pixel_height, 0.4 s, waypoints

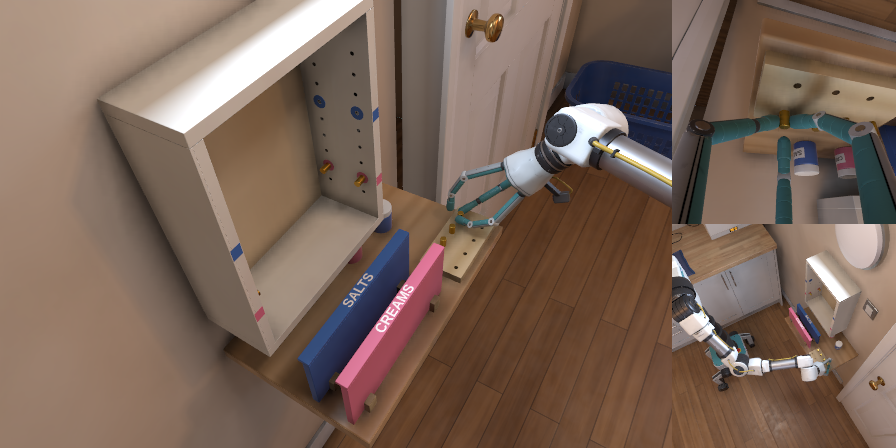R 170 723 705, -61 76 21, -65 -33 -69, 15, tips 0 -11 199, 10 7 200, -16 9 200. Base. Camera 759, -7 72 69, 99 10 0

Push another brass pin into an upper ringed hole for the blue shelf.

R459209043500500500485t500506498i494492497m499501500 B500500500
